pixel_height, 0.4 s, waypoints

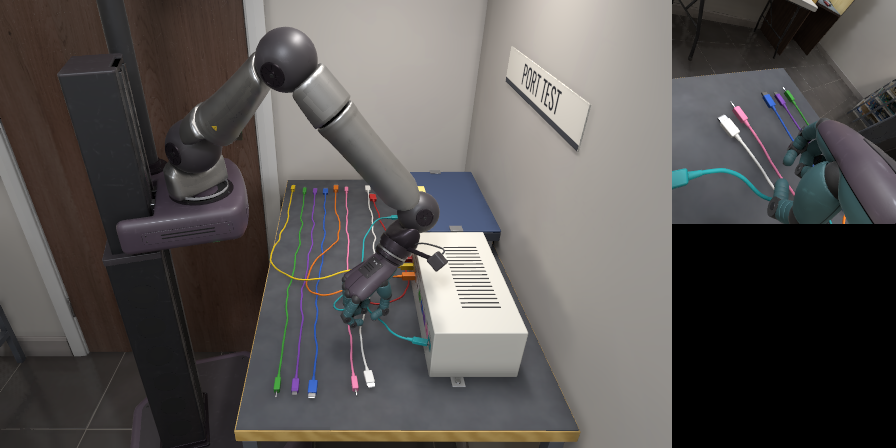R 50 661 710, 0 100 -2, -89 -1 -46, 7, tips 18 31 106, 18 63 108, 6 43 74, -10 40 66, -22 39 59. Base. Camera 710, -1 52 85, 100 1 0

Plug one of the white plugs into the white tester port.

R359350028502538500500t500500500i500500500m500500500r500500499l500500500 B500500500
